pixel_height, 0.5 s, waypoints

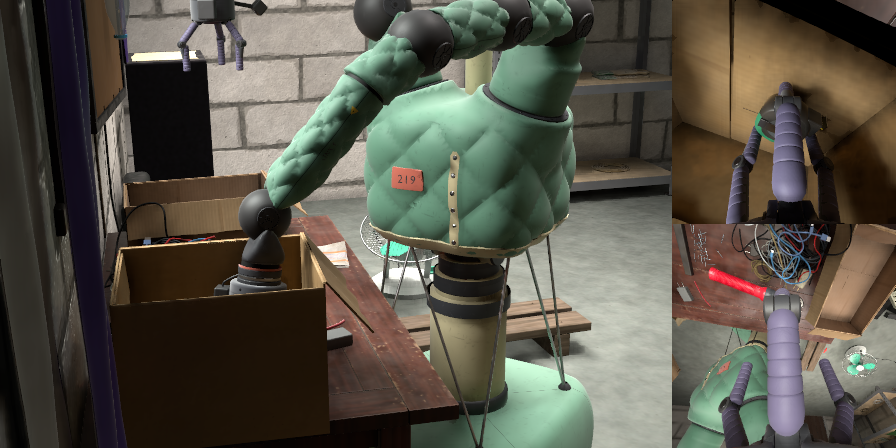R -235 222 1755, 0 100 0, -83 0 55, 102. L -142 609 1218, -12 97 -19, 53 23 82, 63. Camera 639, -1 29 96, 100 2 0

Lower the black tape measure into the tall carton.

R216068417500500500500 L250383022500500500515
